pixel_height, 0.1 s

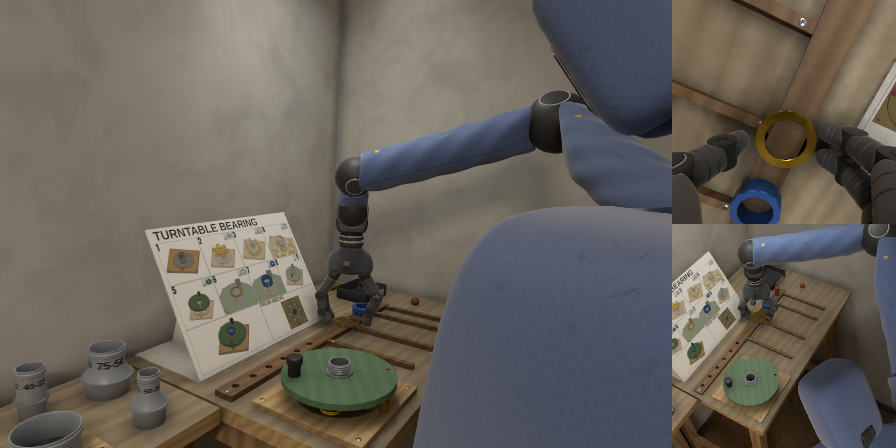R 46 388 1065, 0 100 -1, -98 0 21, 73, tips 0 -49 177, 15 47 178, -15 47 178. Base. Camera 417, 1 15 99, 100 -4 0

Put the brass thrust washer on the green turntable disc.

R347317024500500500501t500500500i500501500m500501500 B500500500
